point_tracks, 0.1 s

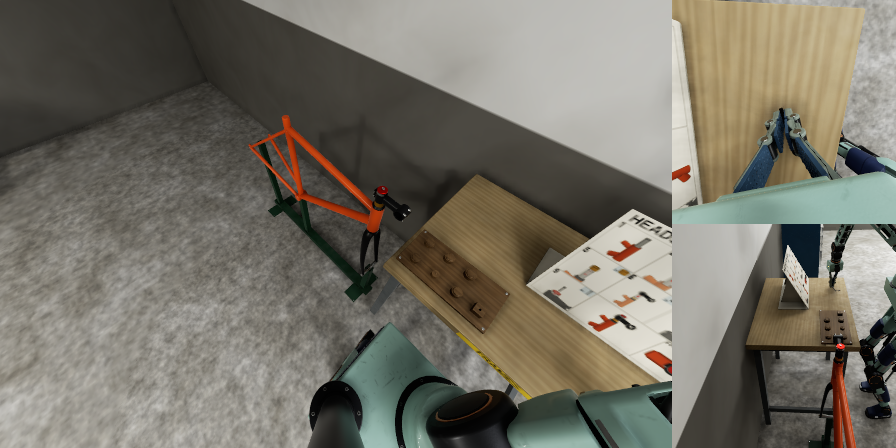R 665 450 505, 13 58 80, -48 75 -47, 4. Base. Camera 683, 0 -53 -85
0: (690.9, 431.3, 0.409)
1: (629.1, 416.6, 0.511)
2: (630.6, 428.9, 0.500)
base: (0.000, 0.000, 0.000)

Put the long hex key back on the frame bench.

0: (688.5, 430.4, 0.412)
1: (627.4, 416.7, 0.513)
2: (628.6, 426.9, 0.504)
